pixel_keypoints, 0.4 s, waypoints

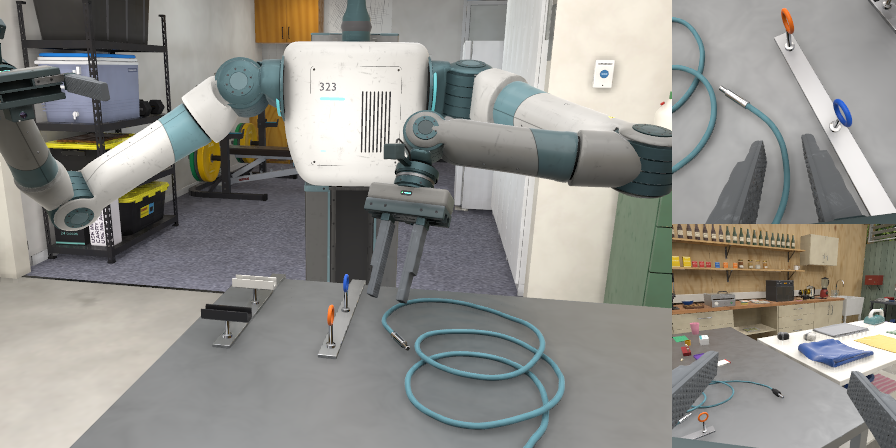R -371 -161 749, 71 26 -66, -70 31 -64, 128. L 79 102 876, -26 94 -24, -89 -13 45, 36. Camera 365, 1 -97 -26

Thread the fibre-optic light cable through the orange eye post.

R183300500269300500154330500 L569510505534615505568626506
